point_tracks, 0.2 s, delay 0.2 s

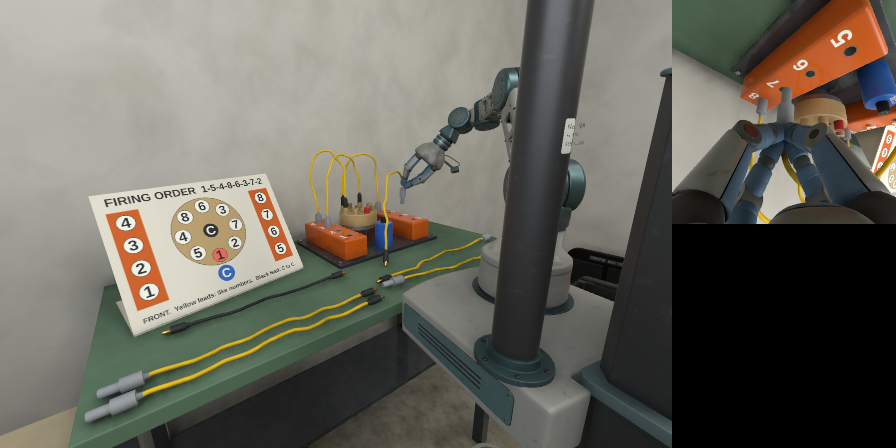R 257 -151 1082, -58 71 39, -70 -20 -68, 2, tips 0 -9 159, 8 0 160, 0 13 159, -13 0 159. Base. Camera 355, -5 -96 -27
0: (429.9, 154.6, 1.035)
1: (408.0, 182.1, 1.090)
2: (404.6, 180.3, 1.075)
3: (0.000, -0.009, 0.159)
4: (0.008, 0.000, 0.160)
5: (0.000, 0.013, 0.159)
6: (-0.013, 0.000, 0.159)
base: (0.000, 0.000, 0.000)

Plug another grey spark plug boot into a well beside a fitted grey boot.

0: (413.6, 160.6, 1.056)
1: (393.8, 187.9, 1.111)
2: (390.1, 185.9, 1.100)
3: (0.000, 0.018, 0.142)
4: (-0.031, 0.000, 0.130)
5: (0.000, -0.023, 0.132)
6: (0.024, 0.000, 0.132)
